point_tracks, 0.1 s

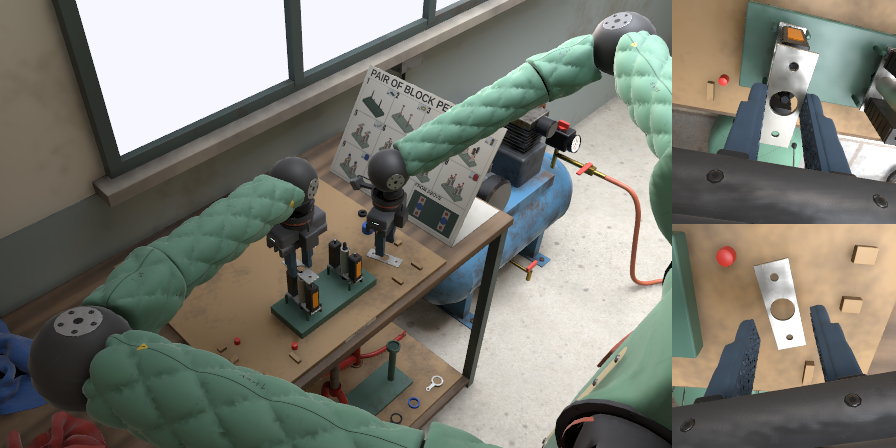R 111 45 1444, 1 75 67, 48 -59 65, 40. L -71 82 1255, 2 75 66, 74 -46 50, 27. Camera 1050, -1 -75 -66
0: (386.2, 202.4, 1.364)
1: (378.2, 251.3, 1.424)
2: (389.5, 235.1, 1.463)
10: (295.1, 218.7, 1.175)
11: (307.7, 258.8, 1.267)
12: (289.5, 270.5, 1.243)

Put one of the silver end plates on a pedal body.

0: (385.9, 206.9, 1.370)
1: (377.9, 255.4, 1.431)
2: (389.2, 239.2, 1.470)
10: (296.1, 218.7, 1.174)
11: (303.0, 262.2, 1.259)
12: (295.2, 267.2, 1.249)
